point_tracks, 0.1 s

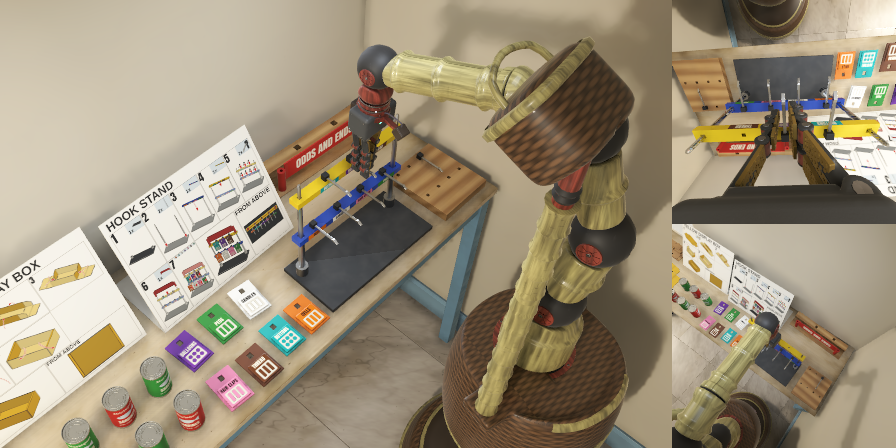R 63 -131 1619, -6 59 80, -70 55 -45, 14. Base. Camera 1481, 1 -63 -78
0: (369.6, 124.4, 1.522)
1: (369.5, 158.9, 1.626)
2: (358.8, 166.8, 1.611)
base: (0.000, 0.000, 0.000)

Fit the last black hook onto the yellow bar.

0: (371.7, 120.6, 1.510)
1: (371.5, 155.6, 1.615)
2: (360.8, 163.6, 1.599)
